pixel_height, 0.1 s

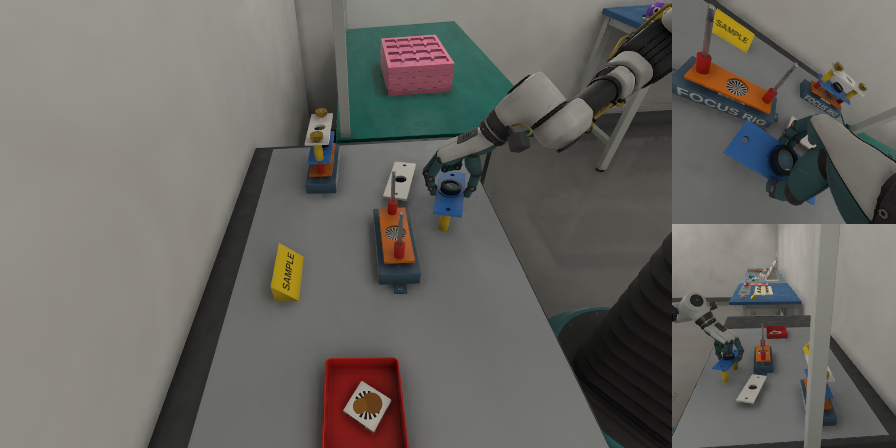R 209 466 601, 0 100 0, -95 0 30, 51, tips 15 14 124, 24 80 125, 7 80 125, -10 41 57, -22 41 52. Base. Camera 538, -5 67 74, 100 7 0

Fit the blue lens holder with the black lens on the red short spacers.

R447174118500496499485t501515498i499492499m500492498r500500500l500500499 B500500500
